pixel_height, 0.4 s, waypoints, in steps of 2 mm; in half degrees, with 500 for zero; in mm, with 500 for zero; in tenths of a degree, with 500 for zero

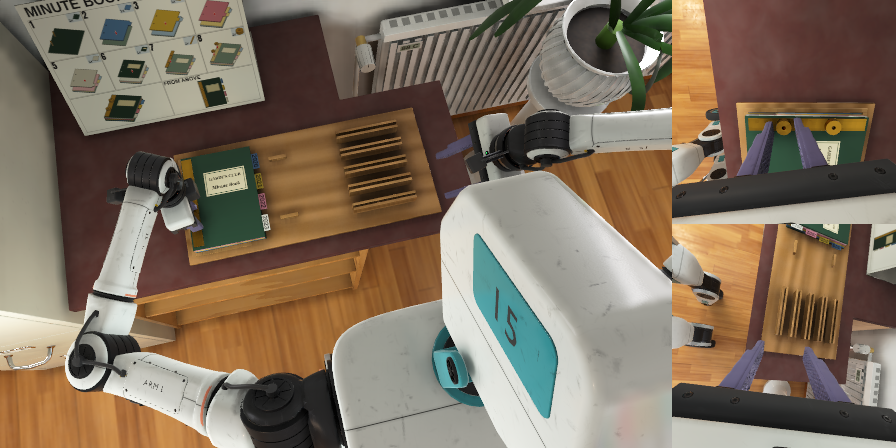R 214 925 351, -34 93 13, -21 -21 95, 65. L -298 1058 305, 0 100 0, -36 0 93, 34. Base. Camera 1913, 0 96 26, 100 0 0

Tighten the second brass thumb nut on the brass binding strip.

R448173494500500500500 L192216427499455500466 B500500500
